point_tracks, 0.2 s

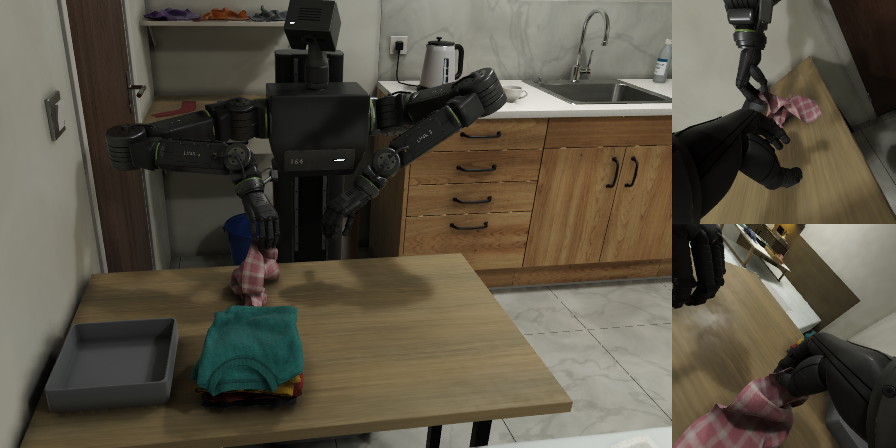R -150 43 1342, 5 95 30, 51 24 -82, 0, tips 13 42 101, 18 47 105, 3 46 104, -11 42 102, -24 45 92. L 1 21 1424, -15 92 36, 87 -5 49, 35, tips 13 -16 104, 18 -63 105, 3 -63 105, -11 -63 102, -23 -65 92. Base. Camera 1489, 2 -91 -42
0: (264.2, 190.7, 1.306)
1: (266.7, 240.9, 1.351)
2: (270.4, 243.2, 1.334)
3: (0.013, 0.042, 0.101)
4: (0.018, 0.047, 0.105)
5: (0.003, 0.046, 0.104)
6: (-0.011, 0.042, 0.102)
7: (-0.024, 0.045, 0.092)
10: (343.1, 184.2, 1.382)
11: (345.2, 230.9, 1.438)
12: (325.5, 232.3, 1.411)
13: (0.013, -0.016, 0.104)
14: (0.018, -0.063, 0.105)
15: (0.003, -0.063, 0.105)
16: (-0.011, -0.063, 0.102)
17: (-0.023, -0.065, 0.092)
base: (0.000, 0.000, 0.000)

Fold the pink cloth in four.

0: (252.2, 182.5, 1.289)
1: (256.9, 234.7, 1.327)
2: (260.5, 236.4, 1.310)
3: (0.017, 0.063, 0.088)
4: (0.017, 0.031, 0.097)
5: (0.004, 0.041, 0.101)
10: (343.1, 184.2, 1.382)
11: (345.3, 230.9, 1.438)
12: (325.5, 232.2, 1.411)
13: (0.013, -0.015, 0.104)
16: (-0.011, -0.064, 0.102)
